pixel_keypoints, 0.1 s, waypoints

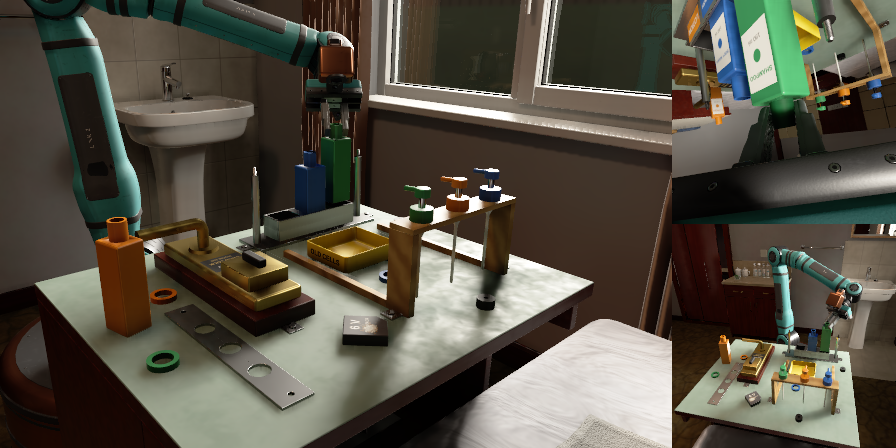R 0 -183 1119, 6 79 -61, 100 -1 8, 23. Camera 386, 1 -95 -33

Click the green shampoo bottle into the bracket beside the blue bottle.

R496297500494359501504358500
